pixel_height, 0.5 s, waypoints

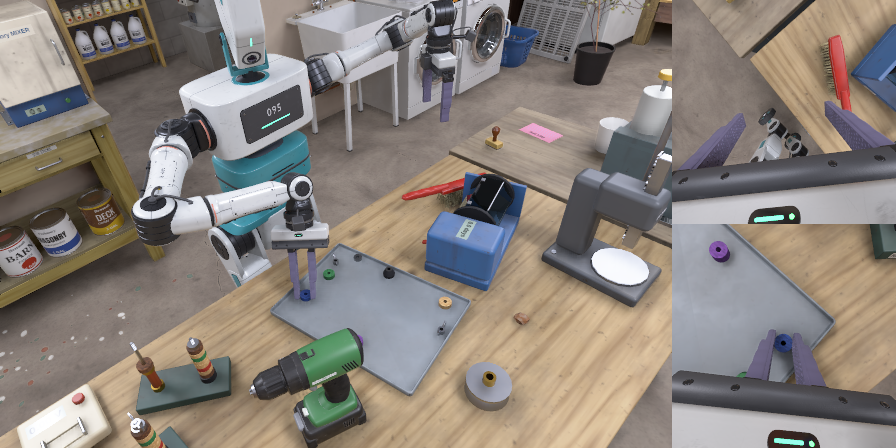R -145 808 724, -2 91 -42, -100 0 5, 27. L 239 602 1230, 0 100 0, 21 0 -98, 128. Base. Camera 832, -6 64 77, 100 9 0

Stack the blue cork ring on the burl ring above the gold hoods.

R299284058500500500497 L434106230 B500500500
